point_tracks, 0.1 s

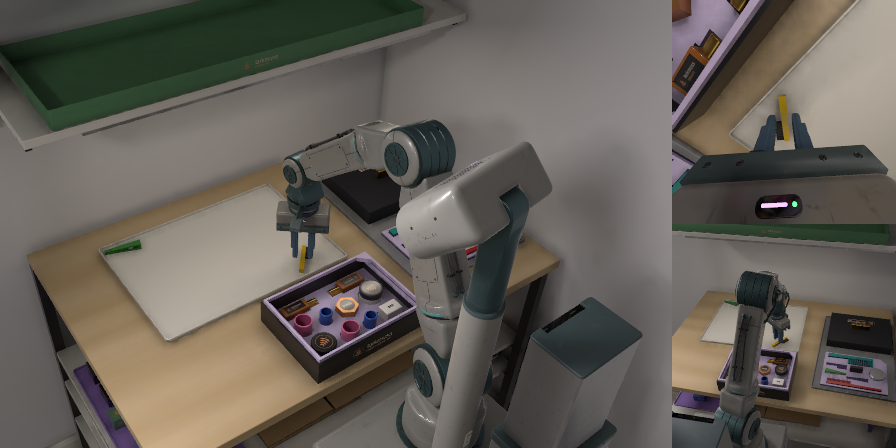R -73 60 1670, -4 77 63, -100 -6 1, 22. Base. Camera 1145, 4 -77 -63
0: (302.7, 207.4, 1.595)
1: (311.5, 251.0, 1.670)
2: (292.4, 249.8, 1.671)
base: (0.000, 0.000, 0.000)

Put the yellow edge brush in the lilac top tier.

0: (302.5, 213.5, 1.605)
1: (311.2, 256.6, 1.681)
2: (292.2, 255.4, 1.681)
